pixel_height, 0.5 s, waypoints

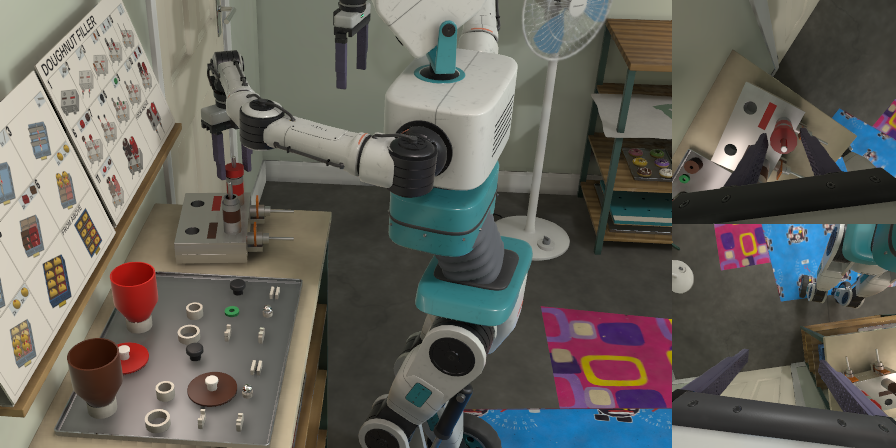R 44 831 2086, 0 100 0, -37 0 -93, 128. L -233 977 1851, 1 100 -1, 79 0 61, 59. Base. Camera 1128, 0 52 85, 100 -1 0

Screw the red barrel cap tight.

R351073297 L234169150500434500497 B500500500
